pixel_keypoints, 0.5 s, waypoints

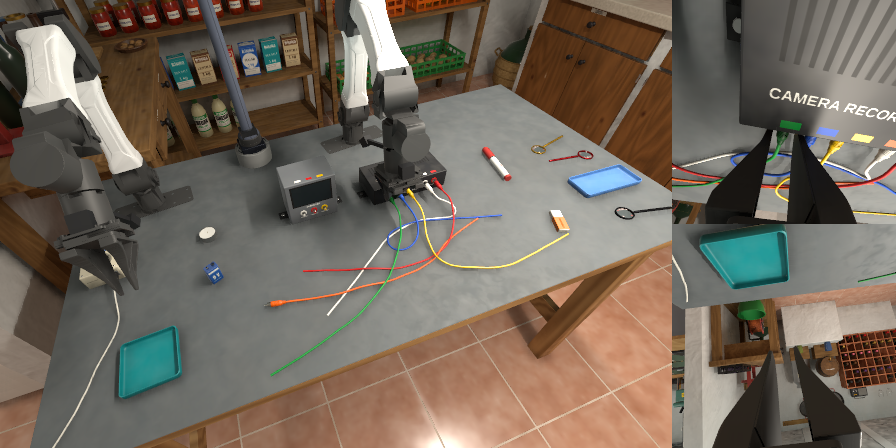R -335 100 542, 36 93 -1, 90 -34 28, 19. L 132 -70 816, 14 82 56, 94 -29 19, 21. Camera 599, -6 -68 -73

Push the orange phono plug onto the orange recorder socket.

R266487501279598501305584501 L542358434556437413542444401
